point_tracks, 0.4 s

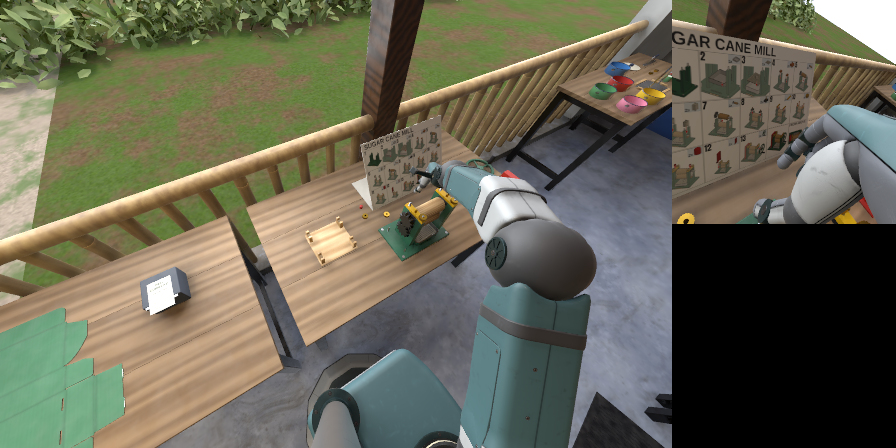R 298 -139 827, -21 38 90, 48 -76 43, 23, tips 15 20 124, 15 73 125, 6 43 74. Base. Head 60 57. Camera 1628, 0 -54 -84
0: (439.2, 163.3, 0.719)
1: (416.5, 188.1, 0.818)
2: (420.4, 179.9, 0.836)
3: (0.015, 0.020, 0.124)
4: (0.015, 0.073, 0.125)
5: (0.006, 0.043, 0.074)
base: (0.000, 0.000, 0.000)
head: (1.045, 0.999)

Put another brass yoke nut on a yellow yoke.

0: (406.4, 172.4, 0.780)
1: (393.5, 197.8, 0.874)
2: (394.8, 189.1, 0.895)
5: (0.006, 0.043, 0.073)
head: (1.044, 0.999)
